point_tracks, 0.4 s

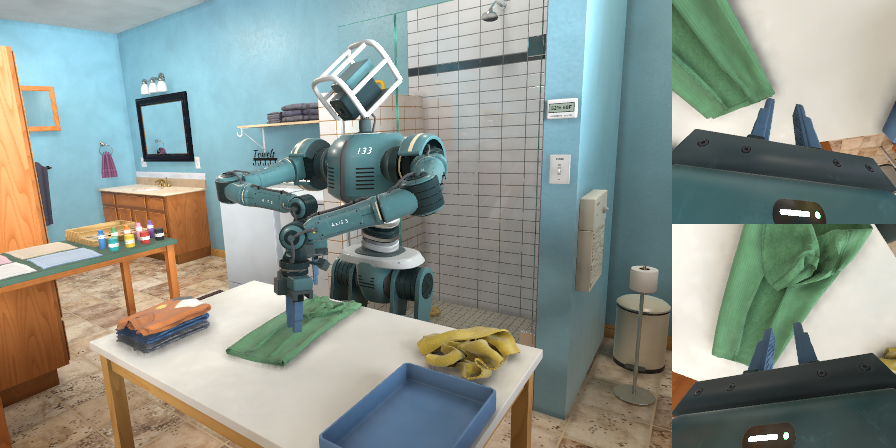R -76 157 1265, 6 98 20, 98 -9 19, 27. L -97 234 1059, -2 99 12, 45 11 -89, 27. Base. Camera 1382, -5 -98 -20
0: (304.8, 237.6, 1.241)
1: (299.4, 280.6, 1.260)
2: (316.0, 278.6, 1.269)
10: (293.5, 272.8, 1.045)
11: (297.0, 326.6, 1.038)
12: (289.5, 320.4, 1.080)
base: (0.000, 0.000, 0.000)

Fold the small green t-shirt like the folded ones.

0: (286.1, 245.0, 1.215)
1: (281.3, 289.3, 1.230)
2: (297.6, 286.1, 1.248)
10: (288.5, 276.5, 1.046)
11: (290.3, 330.3, 1.039)
12: (288.2, 323.1, 1.085)
